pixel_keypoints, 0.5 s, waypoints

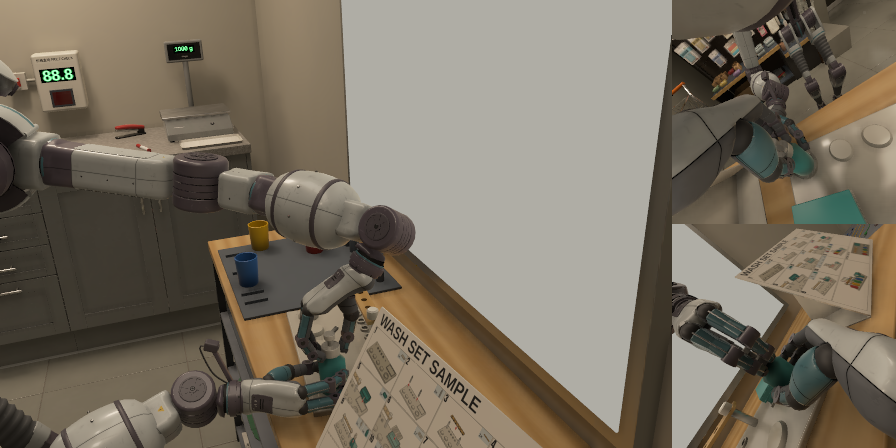R -15 287 1197, 75 -19 63, 66 25 -71, 45, tips 22 27 153, 33 92 155, 9 92 155. L -9 232 1183, 7 94 35, 95 -17 26, 26, tips 22 -35 153, 34 -81 154, 9 -83 154. Base. Camera 762, -5 -93 -36

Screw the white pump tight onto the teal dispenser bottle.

R442756501484713497500730505t502527493i499485497m499487496 L490596500503678499487683502t499483495i499507498m500506497 B500500500
